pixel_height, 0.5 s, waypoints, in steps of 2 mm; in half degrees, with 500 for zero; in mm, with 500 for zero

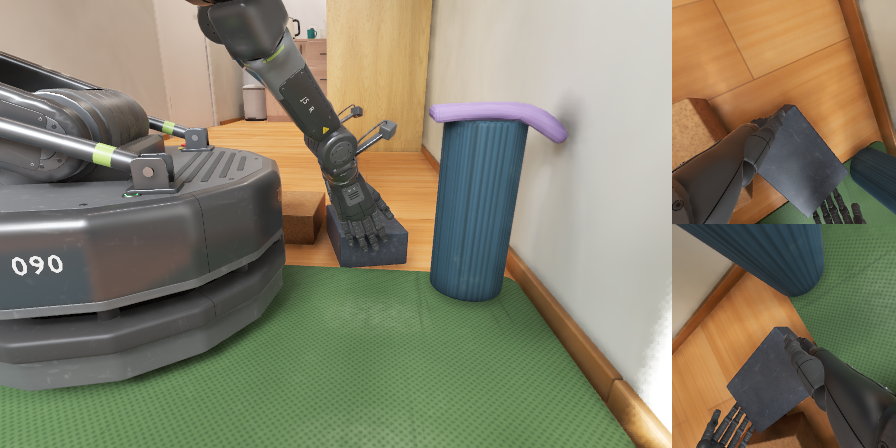R 49 234 791, 0 33 94, 43 85 -29, 29, tips 55 104 74, 27 143 97, 4 151 105, -18 145 98, -40 120 89. L 39 235 924, 28 43 -86, -20 -85 -49, 29, tips 56 -104 75, 26 -141 100, 4 -153 102, -18 -145 97, -39 -121 88. Camera 372, 0 34 94, 100 0 0

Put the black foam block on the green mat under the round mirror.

R356197070500500500499t500500501i500500500m500503495r500500500l500503496 L352186069500500500499t500500500i500497495m500500500r500500500l499498497
